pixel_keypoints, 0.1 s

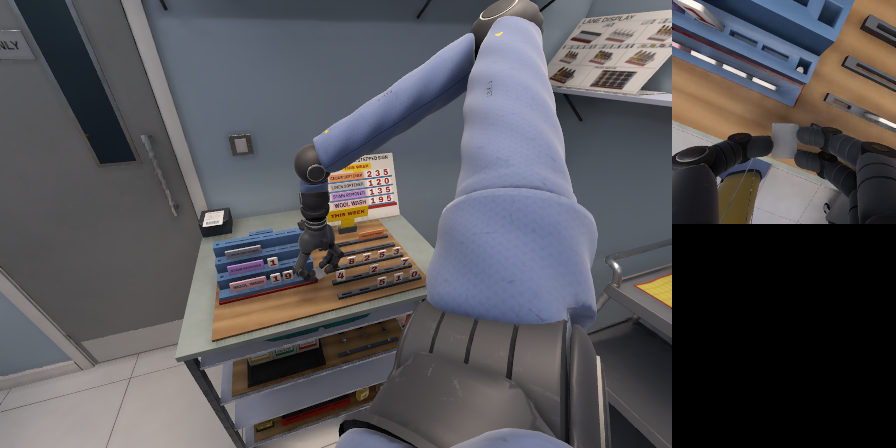R -54 152 804, 0 84 55, 80 -33 51, 25, tips 0 -24 158, 15 23 160, -15 23 160. Base. Head -51 33. Camera 1516, 0 -83 -55

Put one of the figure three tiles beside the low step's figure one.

R478515512476563519485559503t500502499i500499500m500499499 B500500500
